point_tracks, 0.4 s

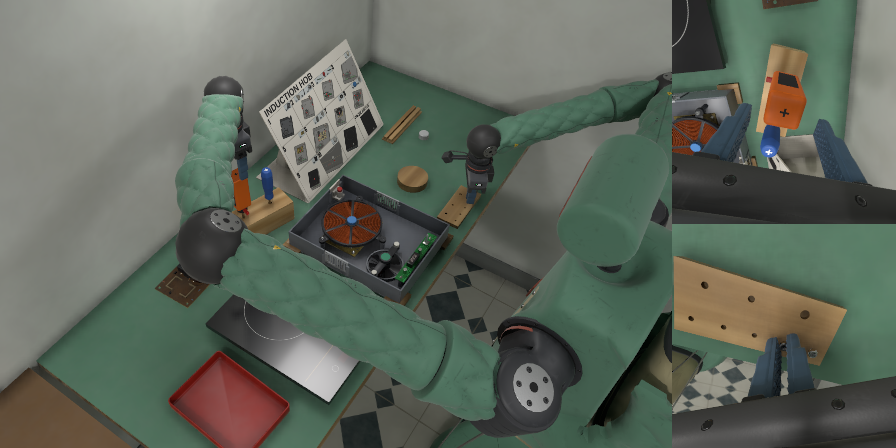R 381 -75 1753, 0 66 75, 7 -75 66, 8. L -245 -141 1506, 0 66 75, -61 -59 52, 64. Base. Camera 1289, 0 -66 -75
0: (476.9, 165.6, 1.663)
1: (469.8, 200.1, 1.744)
2: (469.0, 193.0, 1.762)
10: (228.1, 126.8, 1.416)
11: (225.4, 156.0, 1.528)
12: (243.5, 174.7, 1.484)
base: (0.000, 0.000, 0.000)

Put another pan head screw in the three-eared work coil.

0: (466.6, 155.9, 1.601)
1: (459.3, 191.2, 1.684)
2: (459.3, 186.0, 1.698)
10: (228.3, 126.7, 1.416)
11: (225.6, 155.8, 1.528)
12: (243.8, 174.6, 1.484)
